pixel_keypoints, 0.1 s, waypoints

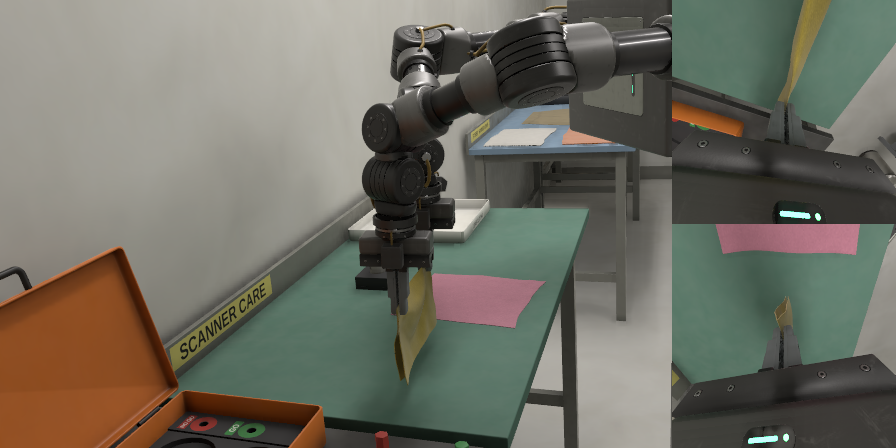R 165 74 1437, 7 96 26, 97 0 -26, 3. L 102 132 1249, 7 96 26, 96 0 -27, 3. Base. Camera 625, -10 -96 -27

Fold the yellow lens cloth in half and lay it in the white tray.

R575422503571517501580517503 L559464504566572504555571501 B499500500
